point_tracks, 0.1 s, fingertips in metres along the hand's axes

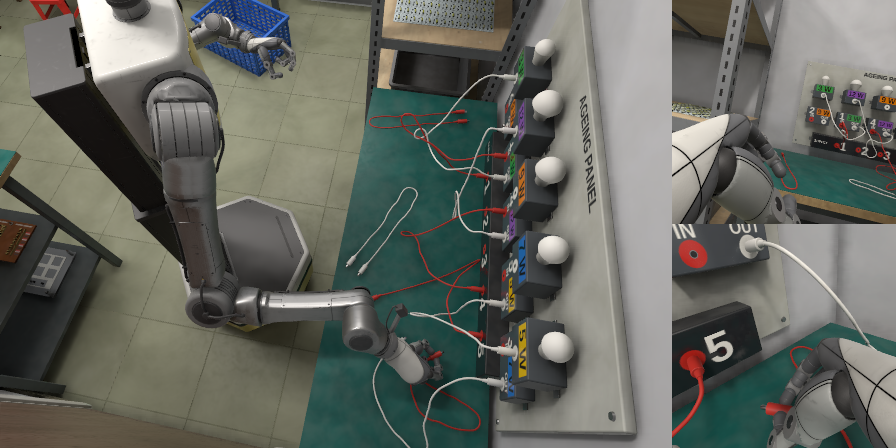R 235 316 987, 62 7 78, 41 82 -40, 0, tips 18 39 122, 19 63 123, 7 48 68, -11 46 61. L -152 -463 1271, 49 86 14, -85 44 28, 11, tips 17 -32 122, 18 -70 124, 7 -47 80, -11 -44 71. Base. Camera 1868, -2 -45 -90
0: (409.1, 365.4, 0.893)
1: (431.1, 351.4, 0.991)
2: (435.4, 359.4, 0.983)
3 thumb: (0.018, 0.039, 0.122)
4 index: (0.019, 0.063, 0.123)
5 middle: (0.007, 0.048, 0.068)
6 ring: (-0.011, 0.046, 0.061)
10: (265.5, 36.5, 1.255)
11: (281.4, 75.2, 1.276)
12: (289.7, 69.8, 1.267)
13 thumb: (0.017, -0.032, 0.122)
14 index: (0.018, -0.070, 0.124)
15 middle: (0.007, -0.047, 0.080)
16 ring: (-0.011, -0.044, 0.071)
base: (0.000, 0.000, 0.000)

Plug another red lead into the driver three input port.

0: (403.8, 366.4, 0.851)
1: (428.7, 352.8, 0.947)
2: (432.5, 361.4, 0.939)
3 thumb: (0.019, 0.048, 0.120)
4 index: (0.020, 0.056, 0.120)
6 ring: (-0.011, 0.046, 0.060)
10: (265.5, 36.5, 1.255)
11: (281.4, 75.2, 1.276)
12: (289.7, 69.7, 1.267)
13 thumb: (0.016, -0.032, 0.122)
14 index: (0.018, -0.070, 0.123)
